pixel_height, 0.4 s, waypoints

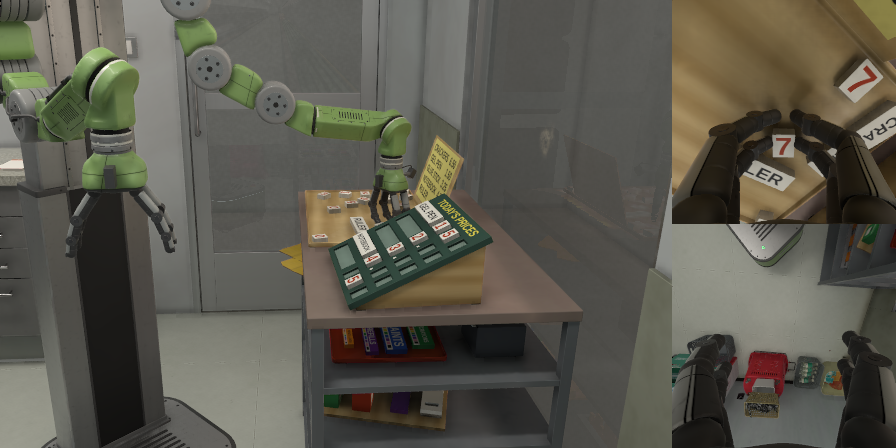R -335 355 949, 0 100 0, 99 0 16, 126, tips 18 -74 147, 18 74 147, -18 74 147, -18 -74 147. L 146 540 1622, 0 100 0, 63 0 -78, 8, tips 18 13 145, 18 -11 144, -18 -20 146, -18 19 146. Base. Camera 565, 0 32 95, 100 -1 0

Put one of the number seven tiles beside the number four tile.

R122242210500500500500r500500500 L388210055500500500514t500506503i500492503m500501500r500500500 B500500500
